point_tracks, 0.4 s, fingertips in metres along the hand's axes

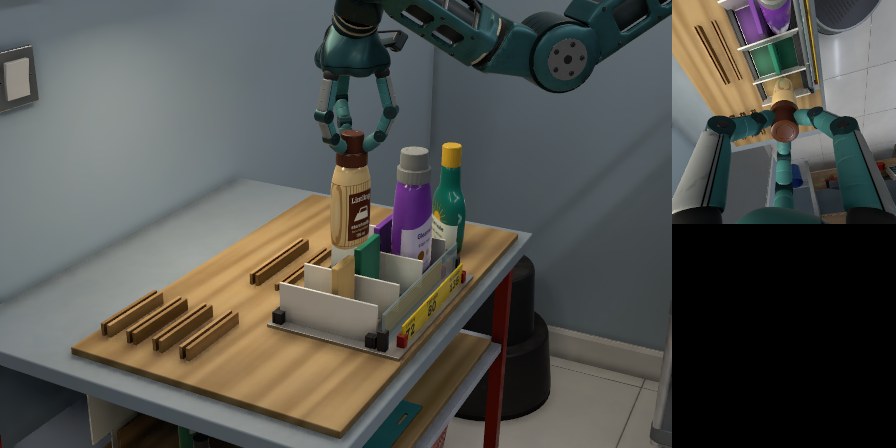R 21 -113 1246, -1 93 37, 28 36 -89, 26, tips 0 -21 151, 19 11 152, -18 10 151. Base. Camera 1519, 0 -92 -38
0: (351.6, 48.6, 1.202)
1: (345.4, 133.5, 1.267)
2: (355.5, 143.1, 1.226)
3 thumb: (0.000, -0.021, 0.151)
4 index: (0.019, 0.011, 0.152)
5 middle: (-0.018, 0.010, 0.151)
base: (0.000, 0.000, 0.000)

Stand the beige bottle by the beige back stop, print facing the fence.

0: (372.7, 81.3, 1.183)
1: (364.6, 167.4, 1.242)
2: (378.1, 174.1, 1.217)
3 thumb: (0.000, 0.005, 0.137)
4 index: (-0.016, -0.008, 0.125)
5 middle: (0.016, -0.006, 0.127)
